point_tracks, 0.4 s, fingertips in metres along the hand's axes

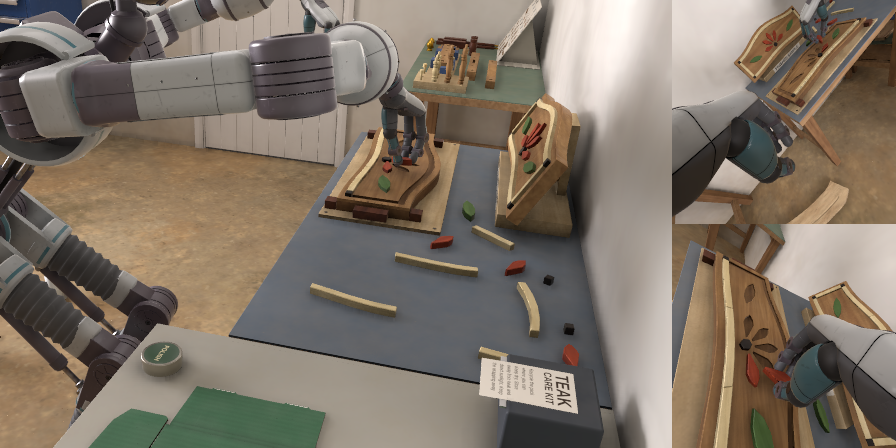R 152 -153 1537, 4 95 32, 72 -25 64, 15, tips 21 38 154, 33 74 155, 9 74 155. L -45 -477 1961, -6 90 44, -79 -31 53, 19, tips 21 -38 154, 34 -77 155, 9 -77 155. Camera 609, 6 -90 -44
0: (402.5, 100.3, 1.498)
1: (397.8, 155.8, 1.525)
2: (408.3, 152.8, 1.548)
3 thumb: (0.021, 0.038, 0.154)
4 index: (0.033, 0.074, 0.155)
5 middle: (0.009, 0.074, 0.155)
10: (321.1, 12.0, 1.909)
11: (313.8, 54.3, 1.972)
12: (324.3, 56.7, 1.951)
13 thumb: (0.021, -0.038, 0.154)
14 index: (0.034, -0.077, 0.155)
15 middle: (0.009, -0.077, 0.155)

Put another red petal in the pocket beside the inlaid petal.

0: (403.0, 100.1, 1.535)
1: (401.2, 153.7, 1.565)
2: (407.6, 152.2, 1.577)
3 thumb: (0.021, 0.046, 0.152)
4 index: (0.033, 0.070, 0.153)
5 middle: (0.008, 0.071, 0.153)
10: (320.8, 11.7, 1.909)
11: (313.5, 54.0, 1.971)
12: (324.2, 56.5, 1.951)
